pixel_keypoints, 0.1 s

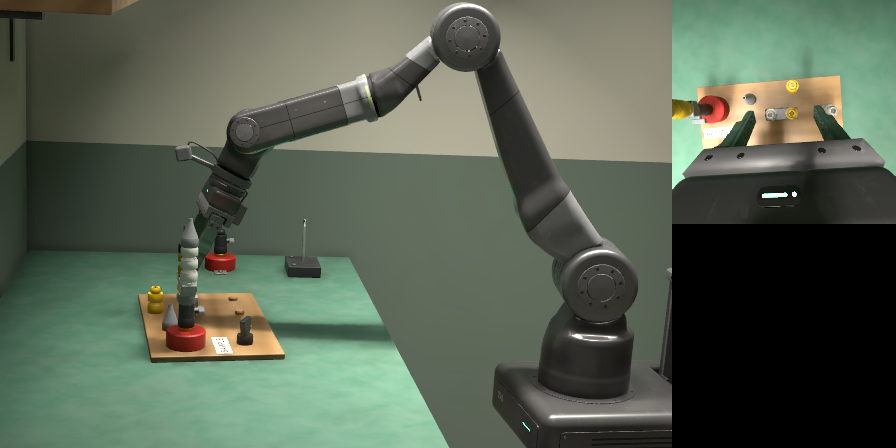R -235 50 1826, -46 88 10, -23 -22 95, 84. Camera 1444, 5 -98 -21

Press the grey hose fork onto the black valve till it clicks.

R388461498358570498352546498
